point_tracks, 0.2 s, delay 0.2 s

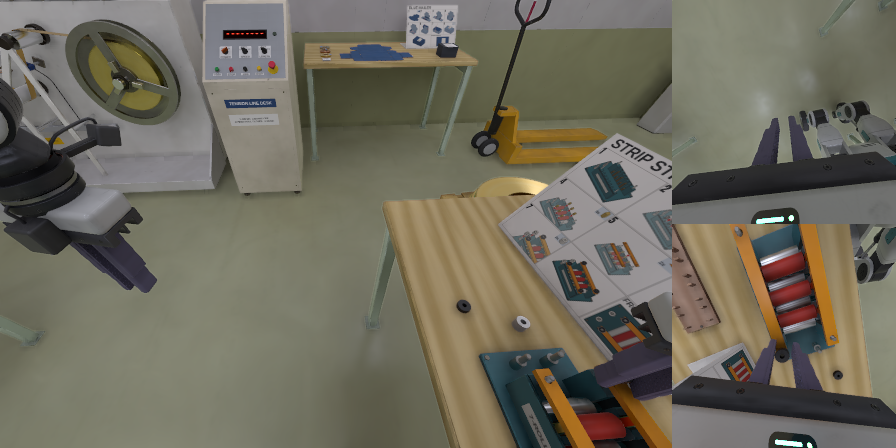R 392 215 351, 1 70 71, -92 -27 27, 29. L -302 86 391, 0 70 71, 99 11 -12, 18. Base. Camera 518, 0 -70 -72
0: (715.2, 350.1, 0.265)
1: (645.3, 388.6, 0.344)
2: (601.0, 372.8, 0.357)
10: (80.4, 224.8, 0.305)
11: (147.8, 281.4, 0.389)
12: (125.4, 277.9, 0.393)
base: (0.000, 0.000, 0.000)

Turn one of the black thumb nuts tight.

0: (703.2, 324.6, 0.283)
1: (638.3, 365.7, 0.363)
2: (597.2, 353.1, 0.375)
10: (80.6, 224.7, 0.305)
11: (148.0, 281.3, 0.389)
12: (125.6, 277.8, 0.393)
